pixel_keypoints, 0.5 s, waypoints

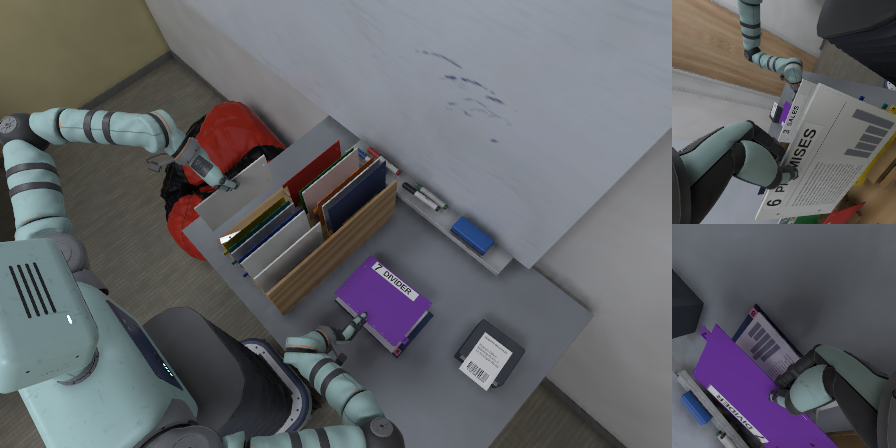R 72 238 1043, 73 -62 27, 13 52 84, 0, tips 13 33 104, 18 41 105, 2 41 104. L -253 -96 972, 37 16 92, -68 -63 38, 0, tips 12 -33 104, 16 -44 105, 3 -45 105. Base. Camera 1872, -8 -45 -89

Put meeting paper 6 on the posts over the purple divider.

R493685507526635506527639505t505529484i497480489m502493496 L361418500t502484494i501511496m501504498 B500500500
